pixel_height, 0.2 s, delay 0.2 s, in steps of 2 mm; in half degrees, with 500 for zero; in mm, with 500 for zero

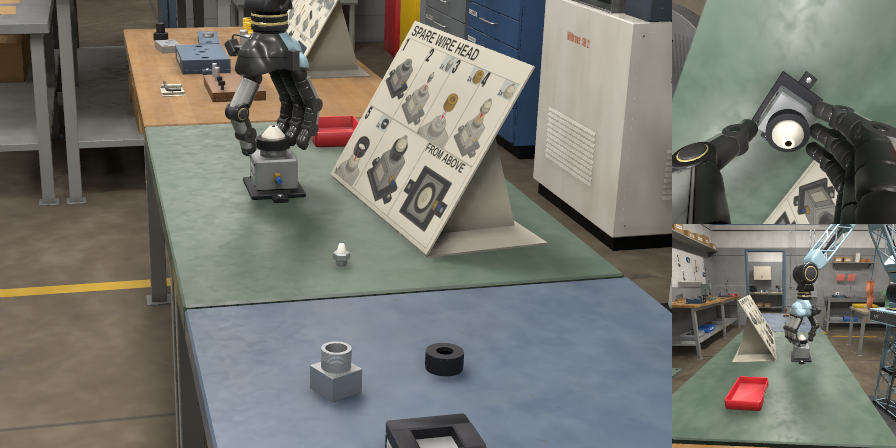R -102 465 1795, 0 100 0, 73 0 69, 67, tips 0 -46 176, 30 43 178, 0 44 178, -30 43 178. Camera 1436, 0 32 95, 100 -1 0

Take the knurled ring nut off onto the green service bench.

R269135486500588500499t500500500i500500500m500500500r500500500
